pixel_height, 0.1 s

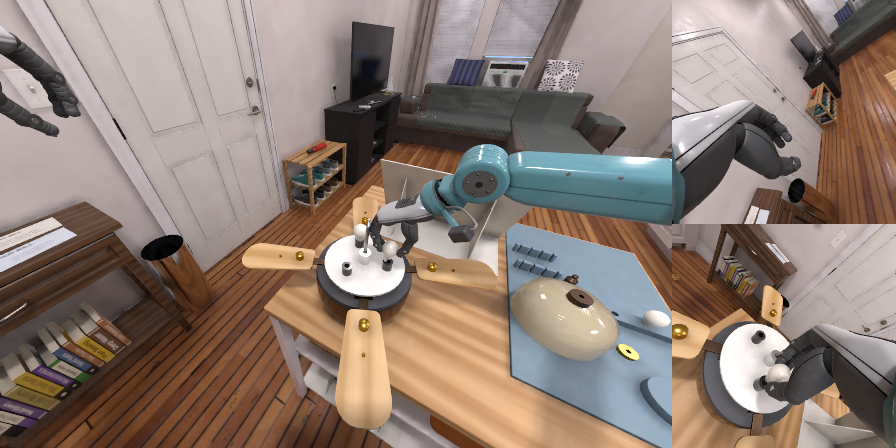R 116 343 343, 2 100 3, -86 0 51, 27, tips 16 24 124, 22 66 126, 4 67 125. L -388 79 334, -1 94 34, 5 34 -94, 26, tips 15 -26 124, 21 -68 125, 5 -68 125. Base. Head 0 39. Camera 545, 0 63 78, 100 0 0

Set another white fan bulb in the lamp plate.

R389246204500500500485t502514497i499490497m500496499 L054115466500500500499t500500500i500499500m500501500 B500500500 E500500
